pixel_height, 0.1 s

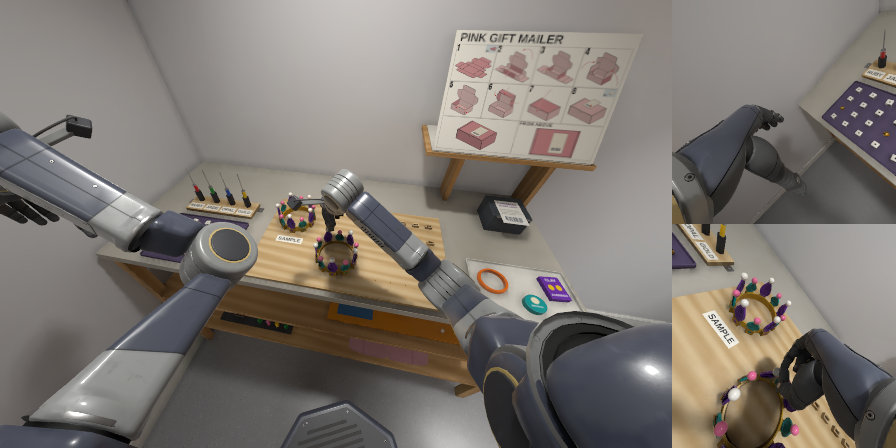R -21 494 478, 1 100 -3, -19 3 98, 0, tips 17 39 106, 19 51 108, 7 43 69, -10 41 62, -22 40 56. L -509 311 313, 0 100 0, 89 0 -45, 96, tips 15 12 123, 21 -106 124, 4 -106 125, -13 -107 122, -28 -104 102. Base. Camera 591, 0 71 70, 100 0 0

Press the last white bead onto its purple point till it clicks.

R328225100t500501500i500499499m500500500r500500500l500500500 L073221279 B500500500
